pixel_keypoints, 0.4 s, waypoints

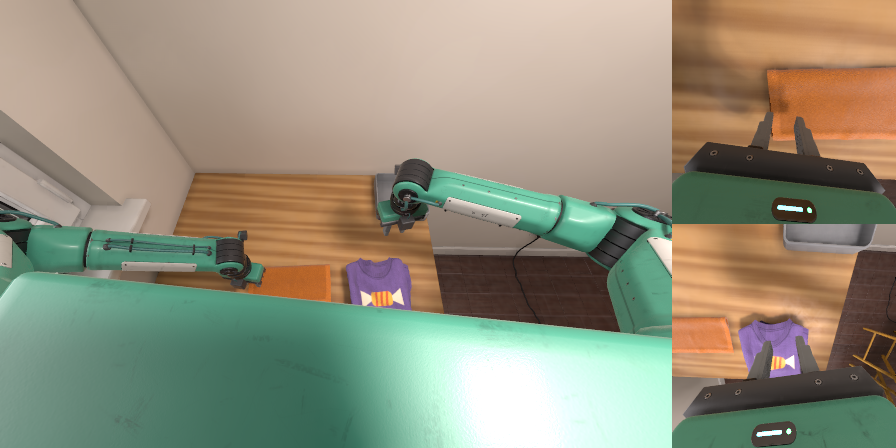R 160 15 723, 0 49 87, 98 -19 10, 34. L -261 181 817, 0 50 87, 99 14 -7, 32. Base. Head 6 60. Camera 857, 0 -50 -87

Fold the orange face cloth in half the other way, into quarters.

R580459525559496524578496518 L405566517427586517407586512 B500500500
